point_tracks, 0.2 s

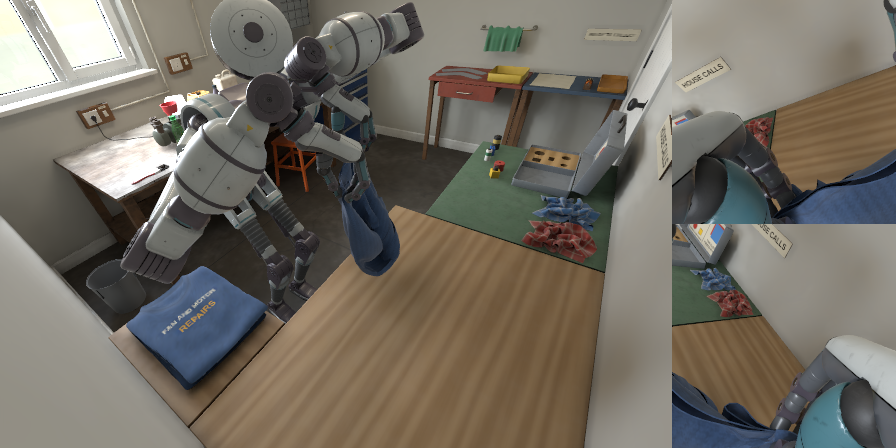R 17 -73 712, 8 77 63, 99 0 -13, 2, tips 22 48 151, 30 71 153, 6 71 153. L 47 -206 871, 7 77 63, -97 -10 23, 5, tips 21 -47 151, 30 -72 153, 6 -74 153. Base. Camera 797, -8 -77 -63
0: (338.5, 140.8, 0.636)
1: (337.6, 190.6, 0.713)
2: (347.5, 190.4, 0.710)
3: (0.022, 0.048, 0.151)
4: (0.030, 0.071, 0.153)
5: (0.006, 0.071, 0.153)
10: (350.2, 105.0, 0.796)
11: (347.7, 148.5, 0.874)
12: (356.5, 148.9, 0.868)
13: (0.021, -0.047, 0.151)
14: (0.030, -0.072, 0.153)
15: (0.006, -0.074, 0.153)
base: (0.000, 0.000, 0.000)

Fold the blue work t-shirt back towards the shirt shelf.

0: (339.1, 141.5, 0.636)
1: (338.7, 191.2, 0.713)
2: (347.5, 191.1, 0.710)
3: (0.023, 0.056, 0.149)
4: (0.029, 0.065, 0.151)
5: (0.006, 0.070, 0.152)
10: (350.8, 105.4, 0.795)
11: (348.9, 149.0, 0.873)
12: (356.2, 149.3, 0.868)
13: (0.023, -0.056, 0.149)
14: (0.030, -0.067, 0.152)
15: (0.006, -0.071, 0.153)
